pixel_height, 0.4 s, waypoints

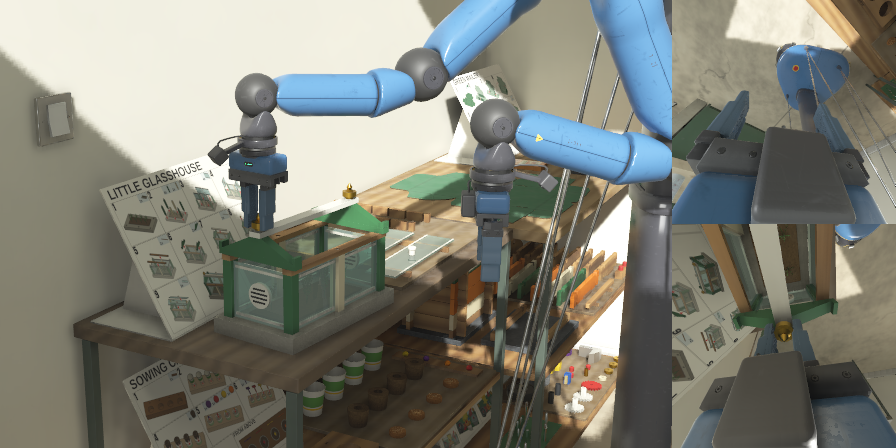R -133 511 1786, 0 100 0, 82 0 -57, 25. L 243 519 1581, 0 100 0, 7 0 100, 94. Base. Camera 734, 0 28 96, 100 -1 0

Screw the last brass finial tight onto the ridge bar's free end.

R258220223500532500515 L487262216 B500500500
